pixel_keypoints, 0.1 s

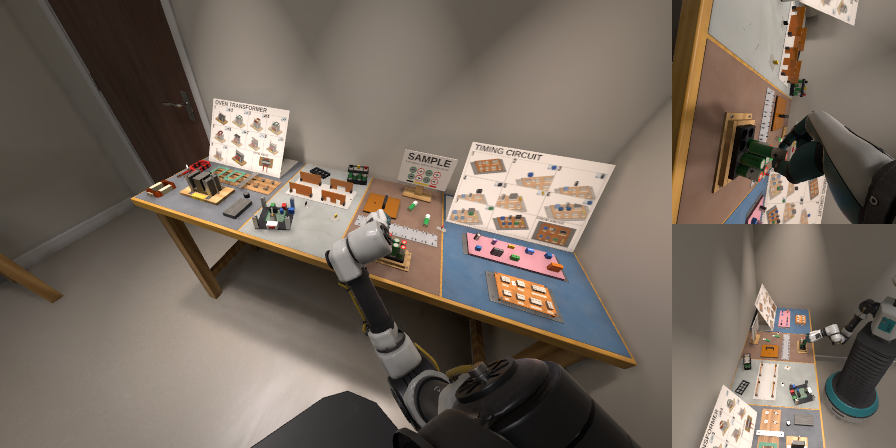R 151 36 657, 68 28 68, -41 -62 67, 6, tips 16 32 124, 15 61 126, 7 45 63, -10 42 57, -22 41 51. Base. Head -30 38. Camera 567, 4 -74 -67

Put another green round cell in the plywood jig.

R526504511551522515549517506t501508498i501492498m500500500r500500500l501499501 B500500500 E500500
